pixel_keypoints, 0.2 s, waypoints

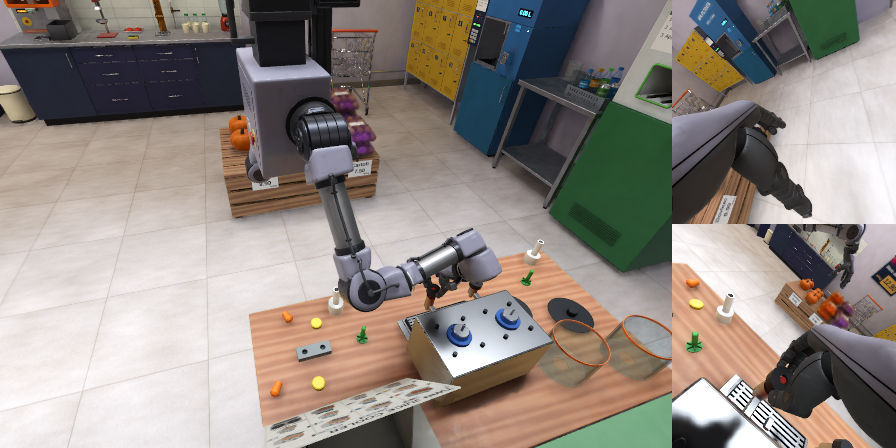R 300 199 1037, -3 77 64, -49 -57 66, 31, tips 16 23 124, 22 69 125, 5 69 125, -12 43 56, -28 41 50. L 50 -268 1487, -3 77 64, -65 48 -60, 96, tips 15 12 123, 26 -105 124, 5 -106 125, -16 -106 122, -40 -102 103. Base. Camera 1038, 3 -77 -64

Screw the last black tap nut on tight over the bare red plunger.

R605557503599603508591590498t504530490i499484496m500486495r500500500l500499501 L512371500502416500518401500 B500500500
